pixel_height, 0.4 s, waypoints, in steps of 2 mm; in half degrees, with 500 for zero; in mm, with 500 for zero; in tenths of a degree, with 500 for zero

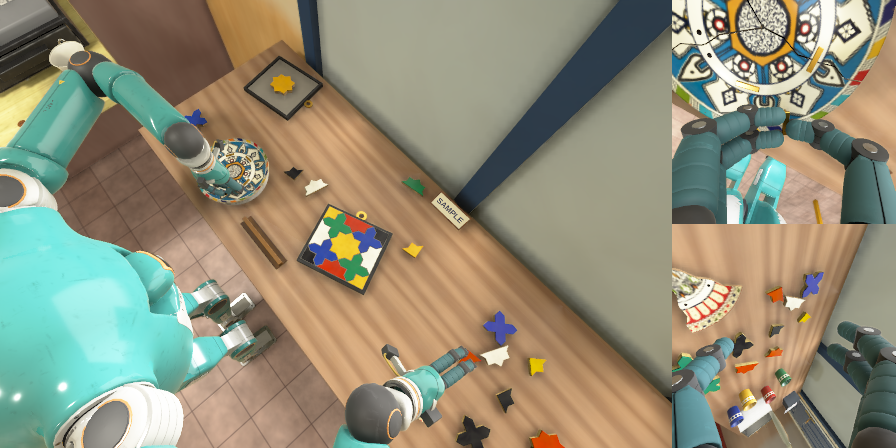R 187 640 -84, 65 76 8, 57 -55 61, 96, tips 0 -59 145, 12 58 146, -12 51 146. L -317 756 358, 1 100 -1, 97 -1 -26, 0, tips 0 10 129, 12 -7 130, -12 -7 130. Base. Camera 1636, -2 94 33, 100 3 0

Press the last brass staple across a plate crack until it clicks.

R444377498500500500499t500500500i500500500m500500500 L211170437501474501499t500497499i500501500m500501499
